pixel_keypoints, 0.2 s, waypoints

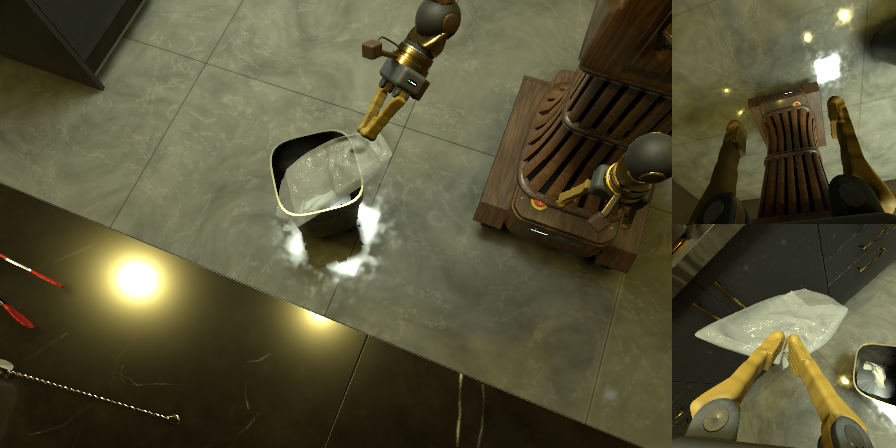R 56 -162 881, -52 81 29, -26 -47 84, 2. L 479 -26 942, 7 34 94, -92 -34 19, 100. Camera 1582, -7 -34 -94

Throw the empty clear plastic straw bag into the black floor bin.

R554264569520352576519346581 L786438500
